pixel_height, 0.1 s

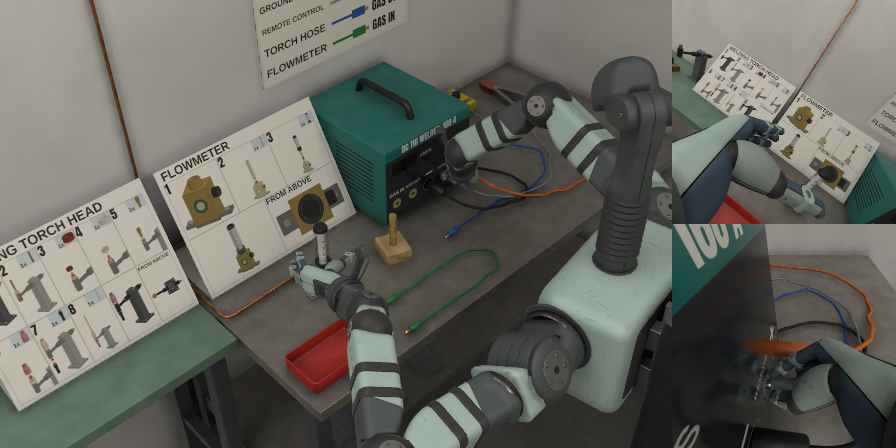R 201 1258 1650, -51 69 51, 85 32 42, 2, tips 6 29 104, 19 50 107, 6 38 53, -8 37 47. L -76 1026 1128, 15 23 96, 98 -12 -13, 81, tips 13 10 103, 18 -89 104, 3 -89 105, -11 -90 102. Base. Camera 1322, -4 65 76, 100 6 0

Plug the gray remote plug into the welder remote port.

R447174066500500500498t508516495i497481492m500500500r500500500 L324254296 B500500500
